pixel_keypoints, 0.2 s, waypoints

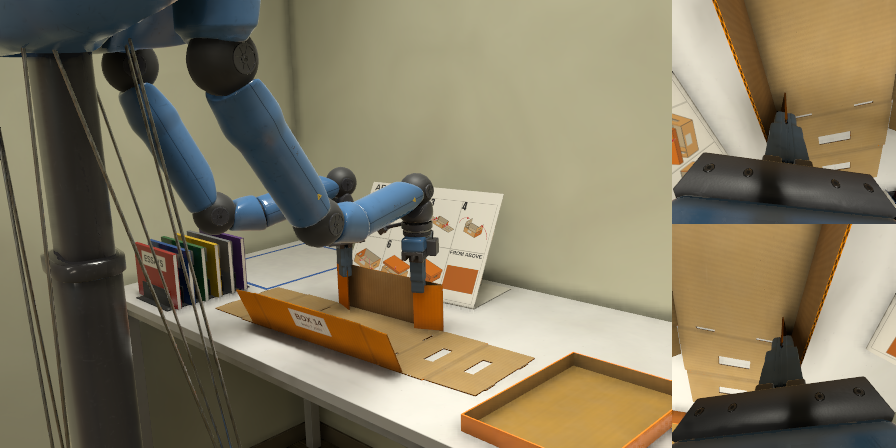R 187 142 1644, 5 97 22, 36 -23 90, 2. L 23 117 1803, 5 97 23, -93 13 -35, 2. Base. Camera 617, -5 -97 -22

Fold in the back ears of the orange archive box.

R579520494581598496581595493 L502500500501570501507570498 B500500500
